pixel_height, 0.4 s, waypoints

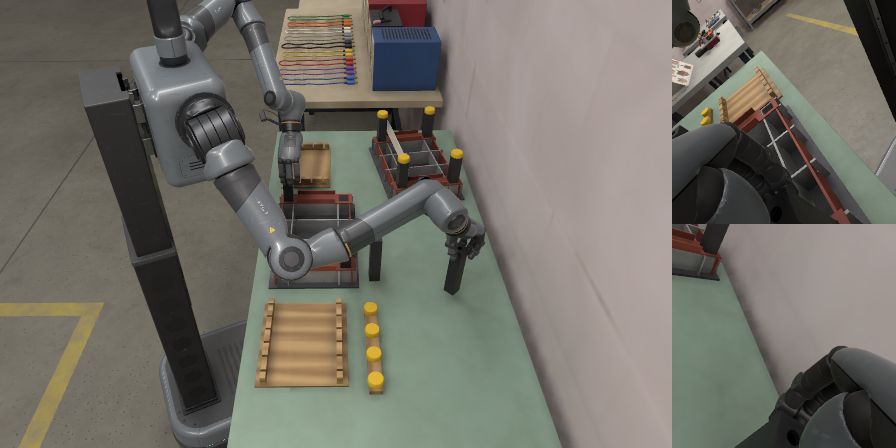R 305 885 942, 0 100 0, 76 -1 65, 24, tips 14 26 123, 25 65 125, 6 67 125, -14 57 121. L -154 899 1292, 1 100 0, 0 0 100, 28, tips 17 -23 124, 25 -67 125, 6 -67 125, -14 -59 120. Base. Camera 1044, 0 64 76, 100 1 0

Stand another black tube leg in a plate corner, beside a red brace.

R436226188500483500485t507538484i498474490m500486495r500500500 L286175148501499500517t500508499i501489499m500489499r499484500 B500500500
